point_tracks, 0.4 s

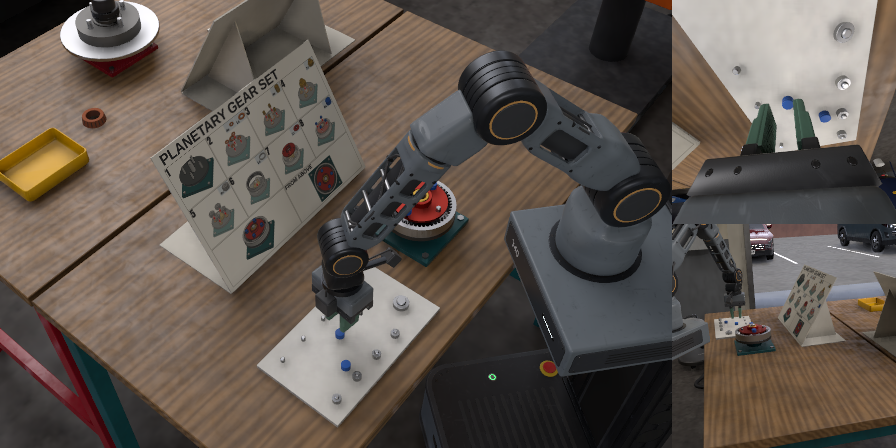R 11 159 1357, 0 65 76, 69 55 -47, 25. Base. Camera 1189, 0 -65 -76
0: (341.4, 272.9, 1.265)
1: (332.3, 306.7, 1.367)
2: (350.1, 322.2, 1.346)
base: (0.000, 0.000, 0.000)

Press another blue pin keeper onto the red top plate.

0: (337.1, 282.3, 1.266)
1: (328.0, 315.7, 1.368)
2: (345.8, 331.3, 1.347)
